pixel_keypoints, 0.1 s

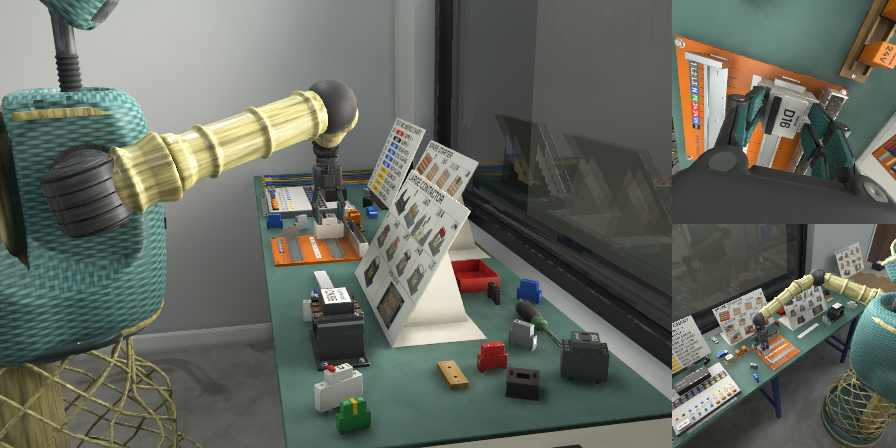R -23 -29 1891, 3 96 27, 99 -7 13, 59. Base. Camera 565, -3 -96 -27

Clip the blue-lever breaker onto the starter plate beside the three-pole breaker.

R490422499 B500500500
